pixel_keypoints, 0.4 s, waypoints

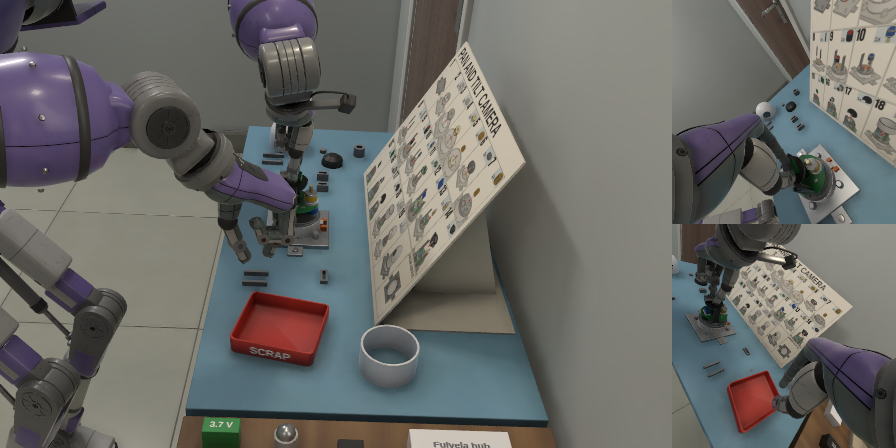R -93 30 820, -6 83 55, 91 -19 38, 5, tips 15 32 124, 16 61 125, 7 44 74, -10 40 66. L -65 -83 1071, -14 85 50, -7 50 -86, 4, tips 15 -33 124, 16 -59 125, 7 -45 62, -10 -43 56. Base. Camera 633, 6 -83 -55

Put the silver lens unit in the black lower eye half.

R420404500413539501429534499t500500500i500500500m500500499r500500500 L466306498456420500458411496t501492498i501507498m500500500r500500500
